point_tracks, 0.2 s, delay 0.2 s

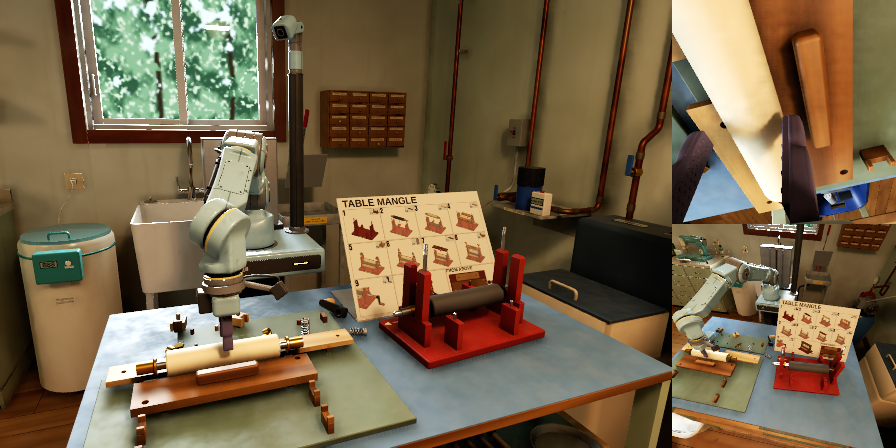R -184 199 726, 2 99 15, 34 13 -93, 52. Base. Camera 454, 1 -97 -23
0: (222.3, 271.7, 0.709)
1: (224.6, 332.6, 0.760)
2: (228.9, 349.2, 0.693)
base: (0.000, 0.000, 0.000)

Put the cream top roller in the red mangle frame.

0: (221.0, 286.3, 0.712)
1: (223.3, 346.1, 0.764)
2: (227.5, 363.8, 0.696)
